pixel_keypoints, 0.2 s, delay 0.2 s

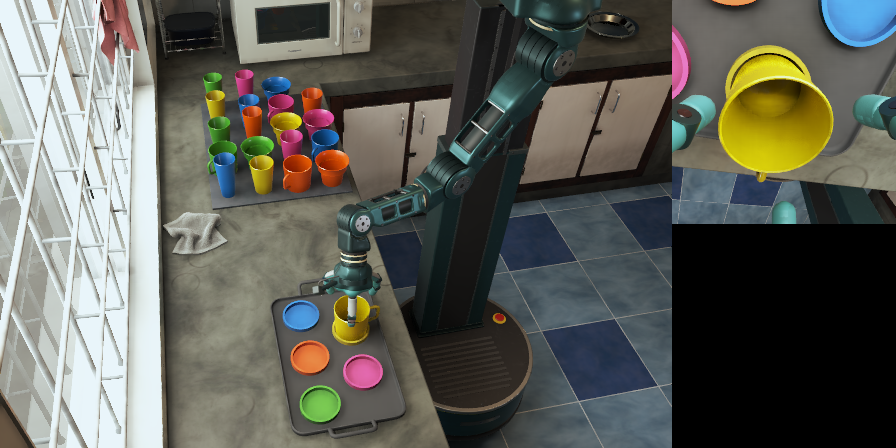R 38 187 1611, -1 60 80, 2 -80 60, 100, tips 0 -58 152, 50 29 152, -50 29 152. Base. Camera 1375, 1 -72 -69

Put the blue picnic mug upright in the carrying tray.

R515532528512609519516549526t500499500i501501500m499501500 B500500500
